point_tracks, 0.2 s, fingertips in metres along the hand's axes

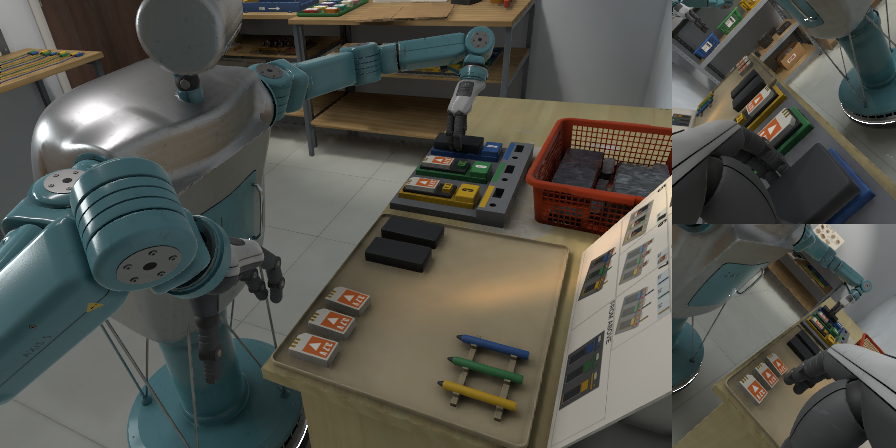R -98 107 530, 9 84 53, 33 -53 78, 96, tips 15 -12 123, 21 106 124, 4 106 125. L 295 -204 1233, 10 84 53, 44 -52 73, 47, tips 15 -16 125, 21 -78 125, 4 -78 126. Base. Camera 1317, -9 -84 -54
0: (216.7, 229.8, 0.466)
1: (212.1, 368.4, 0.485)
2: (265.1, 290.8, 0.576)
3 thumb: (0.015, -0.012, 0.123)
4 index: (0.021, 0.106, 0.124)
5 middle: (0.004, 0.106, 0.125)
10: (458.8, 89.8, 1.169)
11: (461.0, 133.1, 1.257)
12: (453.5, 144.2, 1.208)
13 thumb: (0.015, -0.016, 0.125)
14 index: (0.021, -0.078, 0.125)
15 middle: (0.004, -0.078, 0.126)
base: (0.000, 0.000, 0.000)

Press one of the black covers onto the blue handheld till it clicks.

10: (458.8, 90.2, 1.169)
11: (460.2, 134.7, 1.253)
12: (454.3, 143.3, 1.214)
13 thumb: (0.017, -0.046, 0.117)
14 index: (0.020, -0.058, 0.122)
15 middle: (0.004, -0.067, 0.123)
